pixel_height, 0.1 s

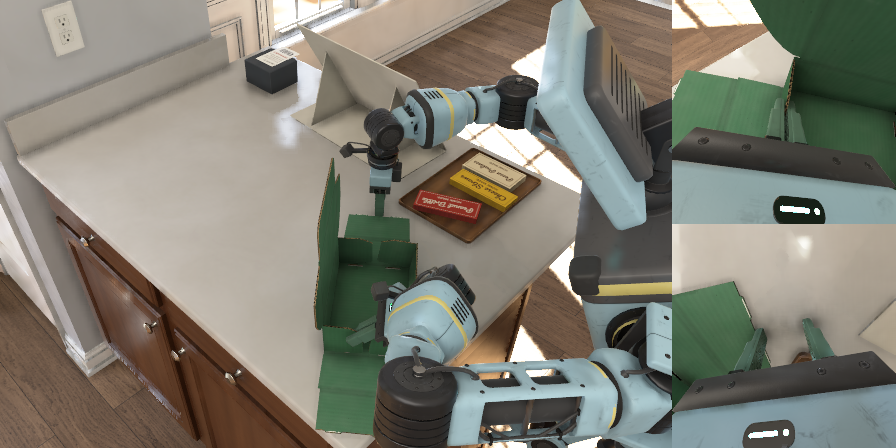R 100 957 1154, 1 100 2, 12 -2 99, 51. L 29 918 725, -73 68 9, 12 0 99, 2. Base. Camera 969, 0 66 75, 100 0 0

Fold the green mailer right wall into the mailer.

R378203015500500500501 L354338044500501499498 B500500500
